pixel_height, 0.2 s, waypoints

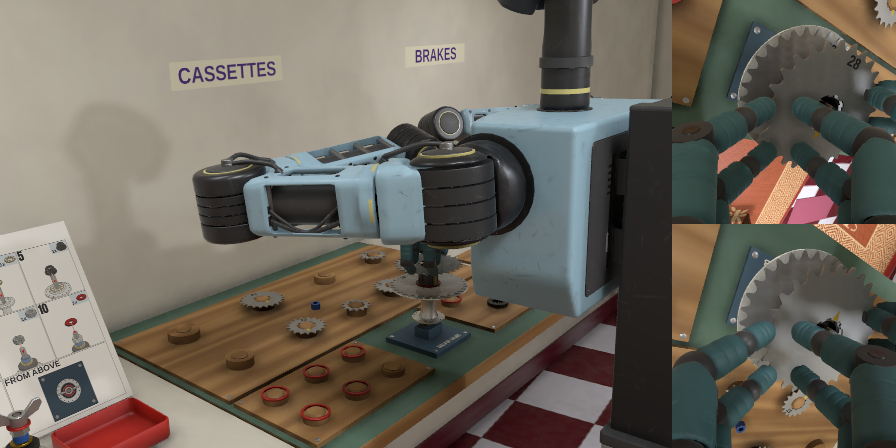R 161 375 1190, -11 92 -37, -27 -39 -88, 10, tips 19 -13 131, 19 13 131, -19 13 131, -19 -13 132. L 133 376 1100, 11 93 36, 27 -38 88, 10, tips 19 13 131, 19 -13 131, -19 -13 131, -19 13 131. Base. Camera 530, -1 27 96, 100 4 0

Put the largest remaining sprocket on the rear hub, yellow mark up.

R431248151498499499490t499507498i500500500m500500500r500508497 L423262152501499499490t500500500i500510496m500510496r500500500 B500500500
